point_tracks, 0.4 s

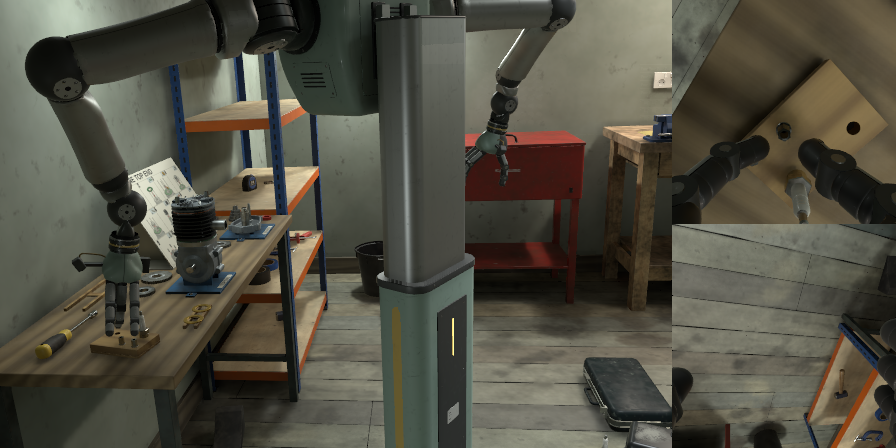R 438 -137 1869, -18 90 39, -97 -11 -21, 117, tips 0 -68 145, 23 67 147, 0 67 147, -23 67 147. L -455 195 1300, -15 97 19, -38 -23 89, 18, tips 0 18 145, 23 -103 129, 0 -17 147, -23 -102 129. Base. Camera 596, -5 -96 -27
0: (492.1, 139.3, 1.822)
1: (501.7, 180.1, 1.884)
2: (459.6, 174.6, 1.855)
3: (0.000, -0.068, 0.145)
4: (0.023, 0.067, 0.147)
5: (0.000, 0.067, 0.147)
6: (-0.023, 0.067, 0.147)
10: (121.7, 261.3, 1.277)
11: (116.5, 313.1, 1.317)
12: (117.7, 319.7, 1.284)
13: (0.000, 0.018, 0.145)
14: (0.023, -0.103, 0.129)
15: (0.000, -0.017, 0.147)
16: (-0.023, -0.102, 0.129)
base: (0.000, 0.000, 0.000)

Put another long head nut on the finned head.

0: (492.1, 139.3, 1.823)
1: (501.8, 180.2, 1.884)
2: (459.6, 174.6, 1.855)
3: (0.000, -0.069, 0.145)
4: (0.023, 0.066, 0.147)
6: (-0.023, 0.066, 0.147)
10: (122.1, 261.0, 1.279)
11: (116.9, 312.7, 1.319)
12: (118.2, 319.3, 1.285)
13: (0.000, 0.018, 0.144)
14: (0.023, -0.102, 0.130)
16: (-0.023, -0.102, 0.130)
